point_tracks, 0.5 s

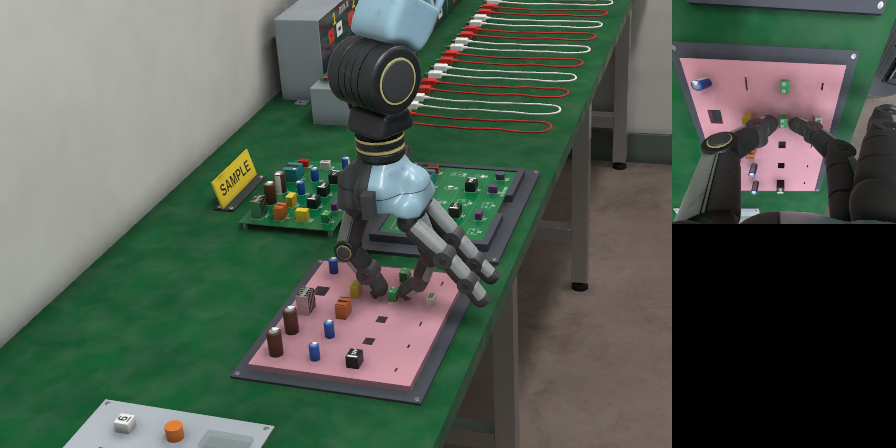R 72 74 1418, 10 89 44, 93 7 -36, 14, tips 0 -20 176, 30 118 163, 0 16 177, -30 121 160. Camera 736, -9 -89 -45
0: (384.2, 196.1, 1.365)
1: (379.5, 280.3, 1.424)
2: (404.7, 282.8, 1.412)
3: (0.000, -0.020, 0.176)
4: (0.030, 0.118, 0.163)
5: (0.000, 0.016, 0.177)
6: (-0.030, 0.121, 0.160)

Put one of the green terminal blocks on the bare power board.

0: (384.3, 196.0, 1.365)
1: (383.5, 280.6, 1.422)
2: (400.7, 282.3, 1.414)
3: (0.000, -0.015, 0.176)
4: (0.030, 0.124, 0.157)
5: (0.000, 0.011, 0.178)
6: (-0.030, 0.125, 0.157)
